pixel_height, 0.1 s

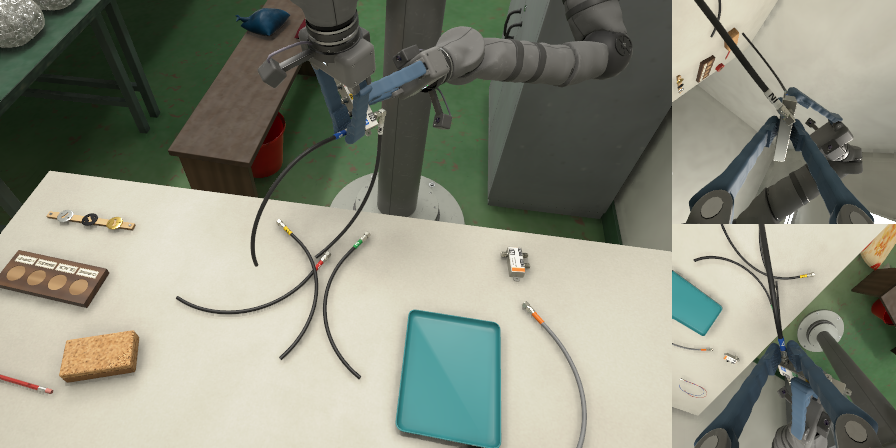R 2 489 573, 10 99 9, -65 -1 76, 10. L 16 475 622, -76 -13 -64, 48 -77 -42, 16. Camera 753, -3 78 62, 100 4 0

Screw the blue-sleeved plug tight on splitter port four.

R348127264500500500515 L356099278500500500484
